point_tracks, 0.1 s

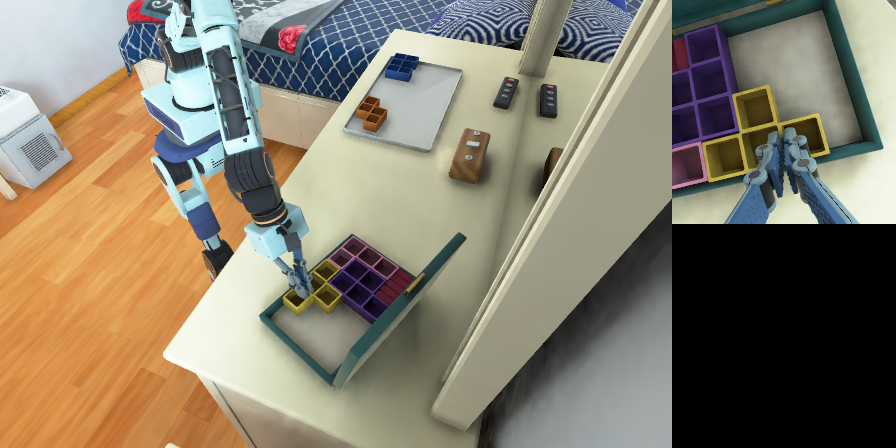R -67 130 840, 27 79 55, -67 57 -48, 3. Base. Camera 765, -1 -65 -76
0: (282.3, 241.8, 0.773)
1: (306.4, 282.8, 0.845)
2: (298.4, 290.0, 0.834)
base: (0.000, 0.000, 0.000)

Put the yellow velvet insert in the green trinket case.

0: (282.3, 241.9, 0.773)
1: (309.2, 280.4, 0.849)
2: (295.6, 292.6, 0.830)
